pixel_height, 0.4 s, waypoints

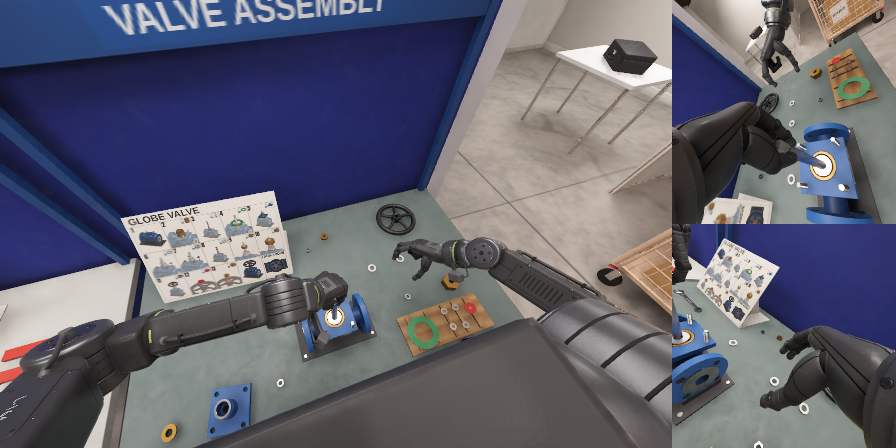R 188 603 312, -38 92 -13, -61 -14 78, 60, tips 13 2 105, 20 75 105, 5 76 105, -9 33 56, -18 33 50. L -3 569 202, 2 100 1, -70 2 -72, 7, tips 12 -27 104, 20 -44 105, 4 -48 105, -9 -36 47, -18 -35 43. Base. Head -18 53. Camera 803, 0 80 60, 100 0 0

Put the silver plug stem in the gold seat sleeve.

R405265200500500500499i500500500m500500500r500500500l501500499 L334302223500500500493t503481493i497511495m501510495r500501500l500500500 B500500500
